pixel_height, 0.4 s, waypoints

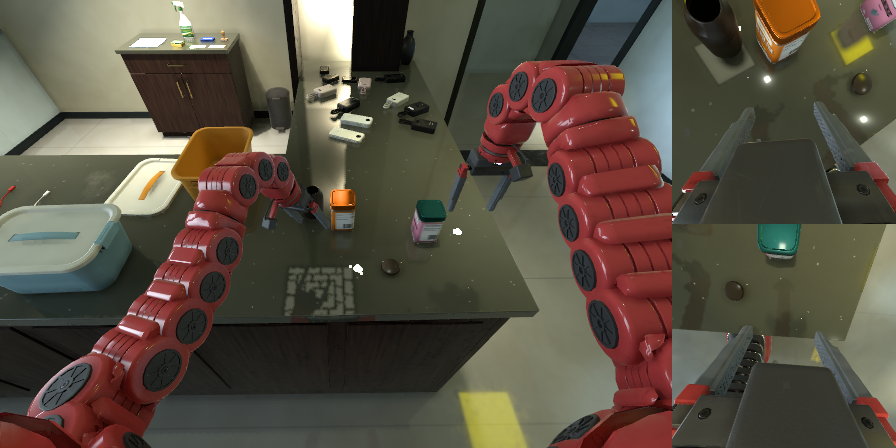R 305 458 479, 0 100 0, 100 0 1, 80. L -63 580 544, 34 91 25, 88 -21 -42, 76. Camera 720, 0 74 68, 100 0 0

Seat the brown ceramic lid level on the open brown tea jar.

R470204261 L362242088534536486500
